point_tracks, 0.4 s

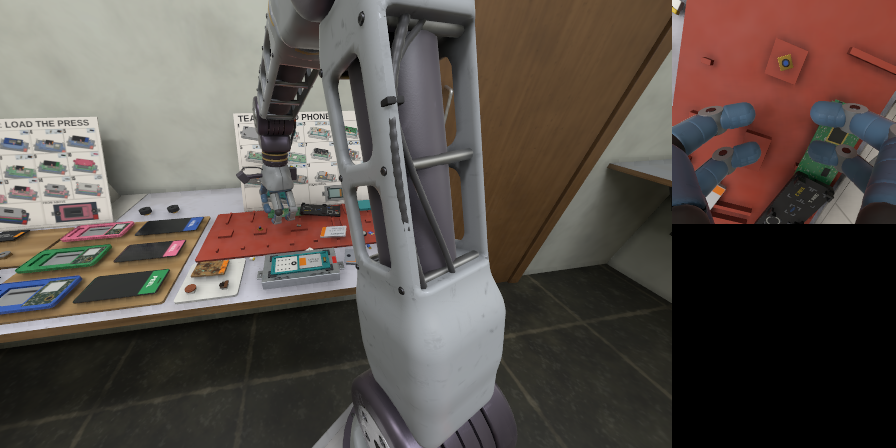R -160 -20 618, -10 84 53, -53 -49 69, 41, tips 18 -29 132, 18 28 131, -18 28 131, -18 -28 131. Base. Head -41 34. Camera 368, 0 -83 -56
0: (275.0, 173.9, 0.555)
1: (281.0, 221.0, 0.597)
2: (273.2, 210.6, 0.639)
3: (0.018, -0.029, 0.132)
4: (0.018, 0.028, 0.131)
5: (-0.018, 0.028, 0.131)
6: (-0.018, -0.028, 0.131)
base: (0.000, 0.000, 0.000)
head: (-0.714, 0.592)

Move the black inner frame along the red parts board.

0: (316.7, 166.8, 0.600)
1: (315.5, 211.4, 0.643)
2: (314.7, 198.8, 0.699)
3: (0.018, -0.034, 0.133)
4: (0.018, 0.033, 0.133)
5: (-0.018, 0.034, 0.132)
6: (-0.018, -0.034, 0.133)
